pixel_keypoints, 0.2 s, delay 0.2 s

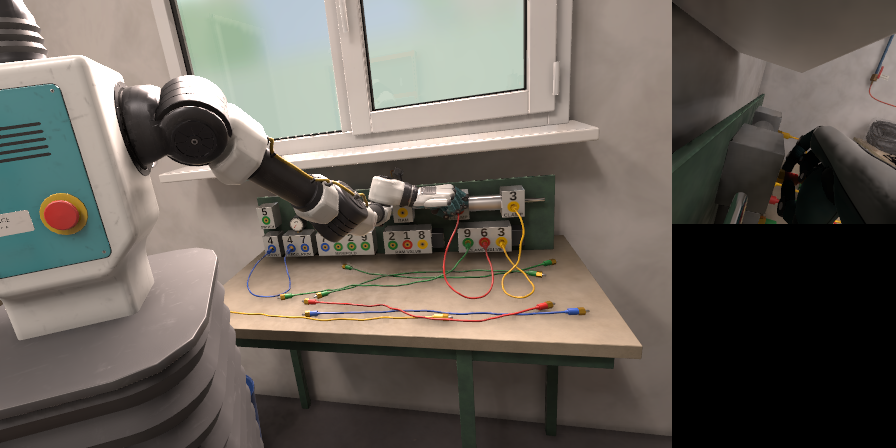R 341 -29 1071, 70 62 35, 68 -44 -58, 0, tips 12 38 105, 18 60 109, 6 46 62, -10 44 56, -22 42 51. Base. Camera 478, -14 -95 -29

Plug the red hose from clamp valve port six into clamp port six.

R596438498618483501625478503t510524482i507471476m500500500r500500500l500500500 B500500501
